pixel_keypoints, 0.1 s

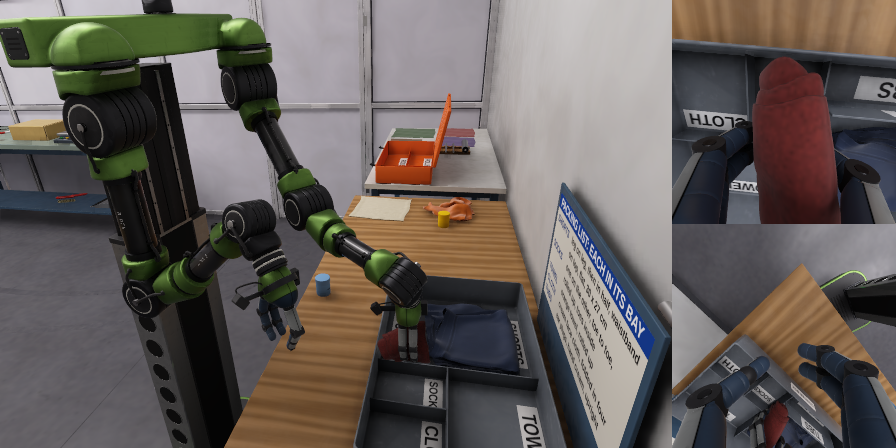R -101 217 838, 5 91 42, -65 -29 70, 30, tips 0 -24 145, 12 23 147, -12 23 146. L 175 295 1021, 10 92 37, 24 -38 89, 27, tips 0 23 146, 12 -21 147, -12 -21 146. Base. Camera 849, -5 -90 -42

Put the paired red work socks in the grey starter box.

R440587500t500500500i500501500m500501500 L574631494576686494574703501t500499500i500501500m500501500 B500500500
